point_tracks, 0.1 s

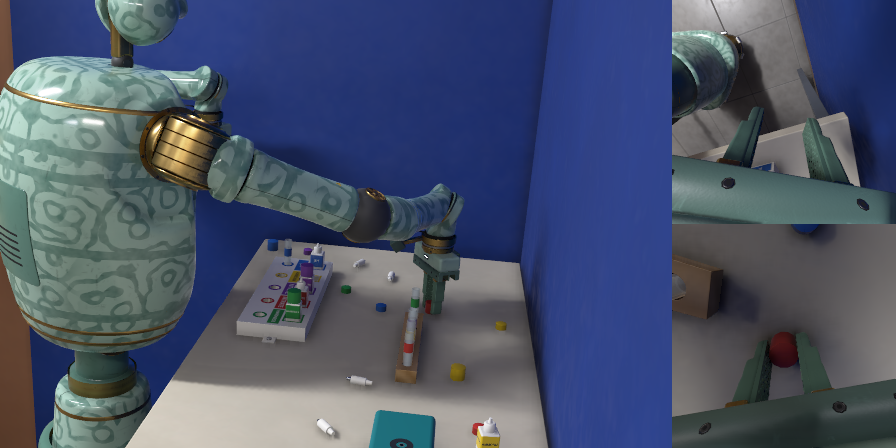R 196 164 1826, -6 95 31, -37 -31 87, 25. L -297 -110 2069, -5 95 32, 64 -21 74, 40. Base. Camera 731, 5 -95 -31
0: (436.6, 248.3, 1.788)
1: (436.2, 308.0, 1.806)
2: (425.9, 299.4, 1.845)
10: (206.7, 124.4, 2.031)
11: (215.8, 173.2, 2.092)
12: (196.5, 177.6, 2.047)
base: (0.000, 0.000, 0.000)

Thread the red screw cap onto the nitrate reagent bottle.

0: (436.1, 247.7, 1.787)
1: (434.6, 306.4, 1.810)
2: (426.6, 299.7, 1.840)
10: (206.7, 124.3, 2.032)
11: (215.7, 173.1, 2.092)
12: (196.4, 177.6, 2.047)
